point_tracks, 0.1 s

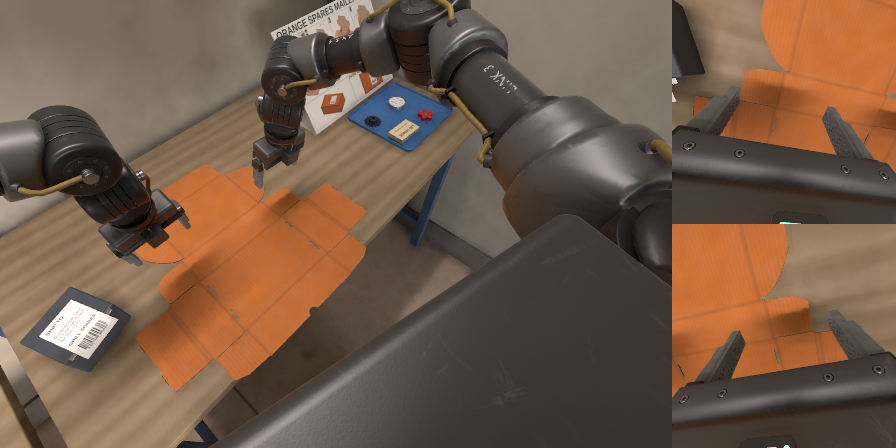R -144 -128 788, -23 45 87, 67 -58 47, 100. L -343 33 638, -16 38 91, 67 -64 38, 99. Base. Camera 685, 0 -57 -82
0: (279.4, 136.5, 0.684)
1: (256.2, 182.9, 0.760)
2: (293.5, 158.0, 0.816)
10: (135.5, 215.2, 0.529)
11: (185.6, 220.7, 0.661)
12: (132.5, 260.7, 0.615)
base: (0.000, 0.000, 0.000)

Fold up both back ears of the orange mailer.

0: (280.6, 145.7, 0.705)
1: (259.0, 189.1, 0.782)
2: (293.2, 165.9, 0.836)
10: (139.6, 231.9, 0.554)
11: (186.0, 234.9, 0.684)
12: (137.6, 272.4, 0.641)
